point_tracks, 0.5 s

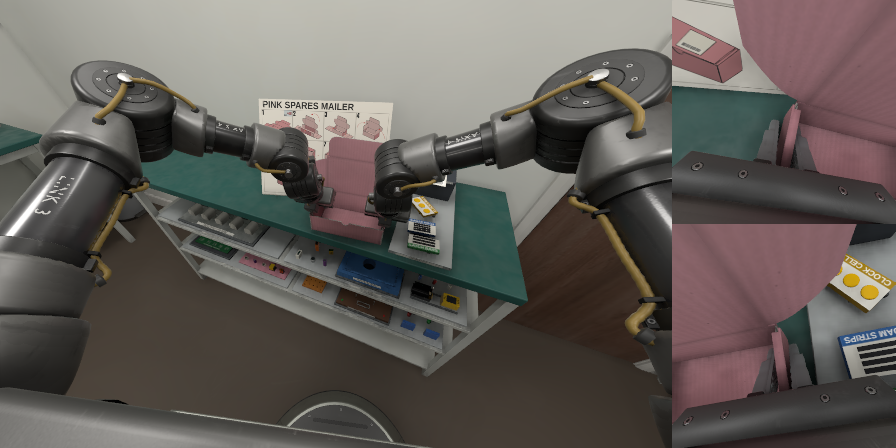R 146 -21 671, 14 18 97, 96 20 -17, 15. L -46 -63 712, 15 16 98, 97 18 -18, 16. Base. Head 6 46. Camera 486, 0 -71 -71
0: (387.2, 205.6, 0.554)
1: (377.8, 214.8, 0.674)
2: (389.6, 217.1, 0.668)
10: (311.0, 191.7, 0.595)
11: (326.0, 203.9, 0.708)
12: (315.3, 202.1, 0.715)
base: (0.000, 0.000, 0.000)
head: (0.107, 0.796)

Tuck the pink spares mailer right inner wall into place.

0: (386.2, 205.4, 0.564)
1: (377.1, 214.7, 0.684)
2: (388.8, 216.9, 0.677)
10: (311.4, 191.9, 0.605)
11: (326.1, 204.2, 0.718)
12: (315.6, 202.4, 0.725)
base: (-0.001, 0.000, 0.000)
